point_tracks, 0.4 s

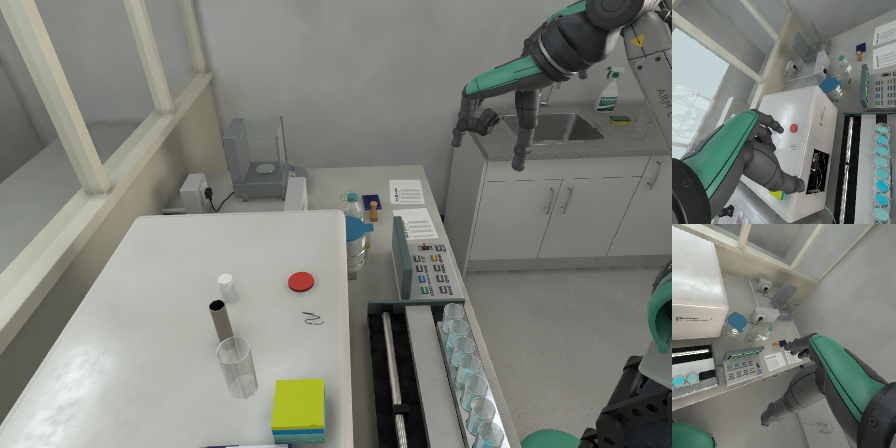R 439 -317 849, 3 81 59, -71 -40 58, 96, tips 15 -12 123, 21 106 124, 4 106 125, -13 107 122, -28 104 102. L 208 -104 582, -6 84 54, 67 43 -60, 55, tips 15 1 125, 15 -94 126, 6 -44 74, -10 -40 66, -22 -39 60. Camera 1930, -4 -81 -59
0: (569.6, 0.2, 0.778)
1: (582.2, 71.9, 0.815)
2: (524.2, 61.6, 0.882)
3: (0.015, -0.012, 0.123)
4: (0.021, 0.106, 0.124)
5: (0.004, 0.106, 0.125)
6: (-0.013, 0.107, 0.122)
7: (-0.028, 0.104, 0.102)
10: (509.6, 56.5, 0.517)
11: (510.2, 156.9, 0.559)
12: (462.1, 139.4, 0.604)
13: (0.015, 0.001, 0.125)
14: (0.015, -0.094, 0.126)
15: (0.006, -0.044, 0.074)
16: (-0.010, -0.040, 0.066)
17: (-0.022, -0.039, 0.060)

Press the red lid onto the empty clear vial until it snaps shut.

0: (569.2, 0.1, 0.778)
1: (581.9, 71.9, 0.815)
2: (523.9, 61.6, 0.883)
10: (452.2, 96.0, 0.602)
11: (443.4, 182.3, 0.634)
12: (409.8, 164.1, 0.679)
13: (0.015, -0.001, 0.125)
14: (0.015, -0.092, 0.126)
15: (0.007, -0.044, 0.074)
17: (-0.021, -0.039, 0.060)
